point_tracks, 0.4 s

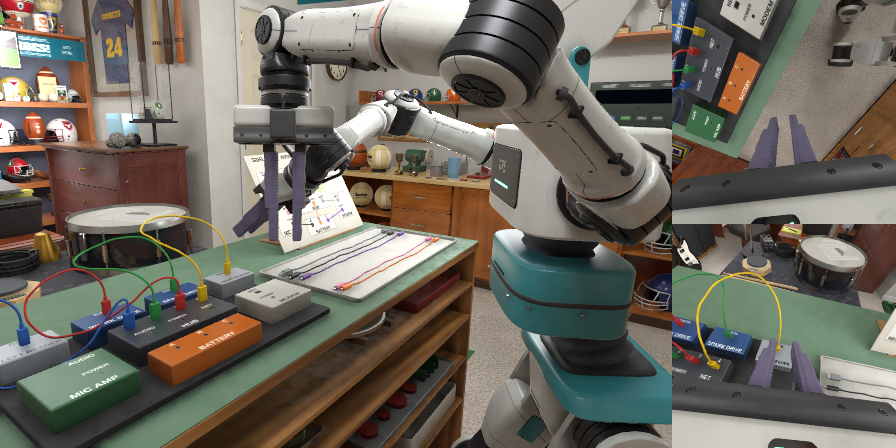R -184 8 922, -67 53 52, 50 -20 84, 25. L -69 10 616, -1 99 11, 100 0 4, 20. Base. Camera 380, 1 -97 -23
0: (280.5, 193.6, 0.859)
1: (237.5, 229.0, 0.903)
2: (252.1, 224.4, 0.940)
10: (284.1, 141.6, 0.603)
11: (299.0, 230.6, 0.617)
12: (269.9, 230.5, 0.615)
base: (0.000, 0.000, 0.000)

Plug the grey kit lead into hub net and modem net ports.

0: (281.0, 160.5, 0.936)
1: (247.8, 207.2, 0.952)
2: (254.0, 203.7, 0.989)
10: (272.3, 141.0, 0.622)
11: (285.9, 228.1, 0.629)
12: (257.3, 227.7, 0.627)
